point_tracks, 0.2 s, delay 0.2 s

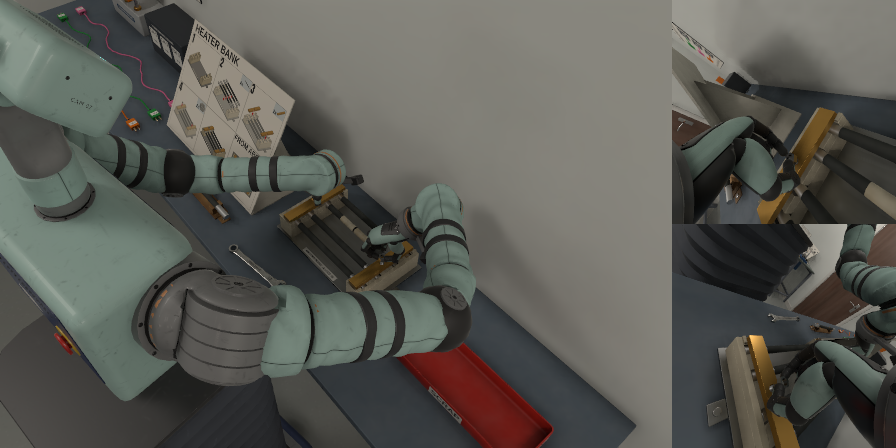R 93 73 1158, 1 64 77, -96 -21 19, 2, tips 15 28 90, 15 48 91, 6 38 53. L -52 -58 1274, 1 64 77, 39 70 -59, 3, tips 15 -28 91, 15 -49 92, 5 -38 53. Base. Camera 1011, -1 -64 -77
0: (383.2, 221.0, 1.065)
1: (385.4, 259.5, 1.155)
2: (374.8, 257.1, 1.160)
3: (0.015, 0.028, 0.090)
4: (0.015, 0.048, 0.091)
5: (0.006, 0.038, 0.053)
10: (309.8, 158.8, 1.182)
11: (314.0, 200.6, 1.268)
12: (310.3, 193.9, 1.281)
13: (0.015, -0.028, 0.091)
14: (0.015, -0.049, 0.092)
15: (0.005, -0.038, 0.053)
base: (0.000, 0.000, 0.000)

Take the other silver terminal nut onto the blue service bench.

0: (383.1, 221.3, 1.065)
1: (384.7, 259.7, 1.155)
2: (375.3, 257.5, 1.159)
3: (0.016, 0.035, 0.087)
4: (0.016, 0.041, 0.088)
5: (0.006, 0.038, 0.052)
10: (309.8, 161.0, 1.186)
11: (313.8, 202.2, 1.272)
12: (310.6, 196.3, 1.284)
13: (0.016, -0.039, 0.086)
14: (0.017, -0.042, 0.088)
